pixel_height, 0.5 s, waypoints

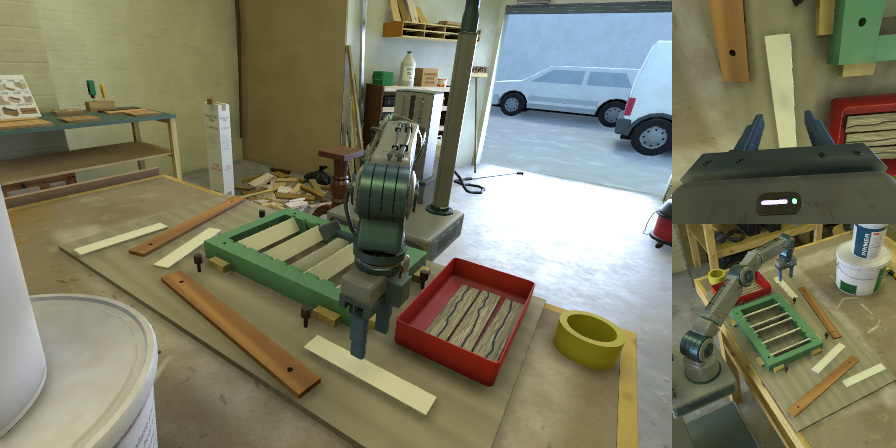R 68 376 458, 0 100 0, 58 0 82, 58. Base. Camera 463, 2 40 92, 100 -4 0

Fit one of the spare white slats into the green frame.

R366367025500500501500 B500500500
